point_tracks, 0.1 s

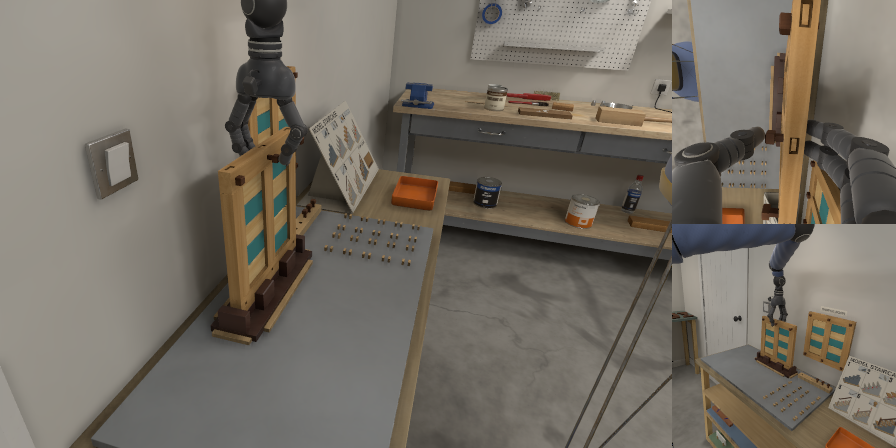R -135 -140 875, -5 88 47, -96 -18 23, 49, tips 0 -37 176, 15 35 178, -15 35 178. Base. Camera 637, 4 -88 -46
0: (265.0, 89.1, 0.819)
1: (282.8, 154.0, 0.868)
2: (250.2, 149.1, 0.883)
3: (0.000, -0.037, 0.176)
4: (0.015, 0.035, 0.178)
5: (-0.015, 0.035, 0.178)
base: (0.000, 0.000, 0.000)

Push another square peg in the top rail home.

0: (264.3, 88.8, 0.820)
1: (277.9, 153.0, 0.871)
2: (253.5, 149.3, 0.883)
3: (0.000, -0.030, 0.176)
4: (0.015, 0.029, 0.177)
5: (-0.015, 0.028, 0.178)
